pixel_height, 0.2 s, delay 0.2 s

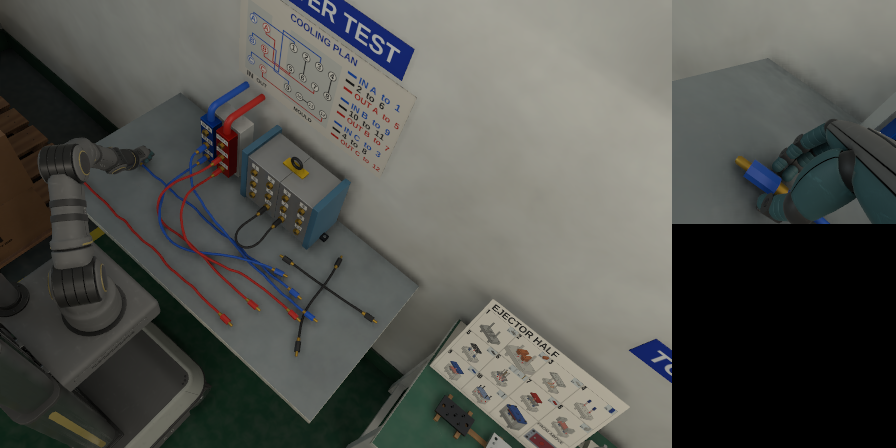R -389 1377 1003, -17 96 21, 62 -7 78, 24, tips 13 21 105, 17 58 105, 3 58 105. Base. Camera 1392, 17 84 51, 98 -19 0

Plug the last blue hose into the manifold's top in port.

R139161014500500500490t500505500i500495500m500495500 B500500500
